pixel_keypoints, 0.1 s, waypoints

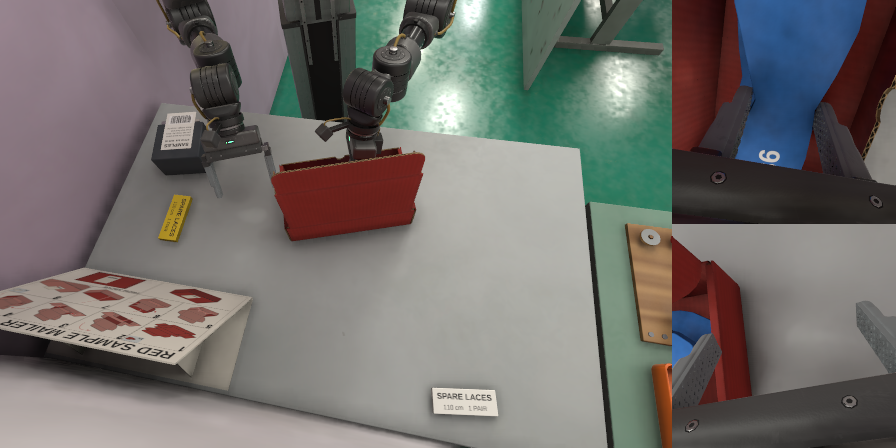R -195 -82 785, 16 86 49, -98 19 -2, 110. L 44 -106 832, -8 68 73, -10 -73 67, 50. Base. Camera 798, -6 -40 -92

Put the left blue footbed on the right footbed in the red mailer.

R393362501 L523385527516431524520459537 B500500500
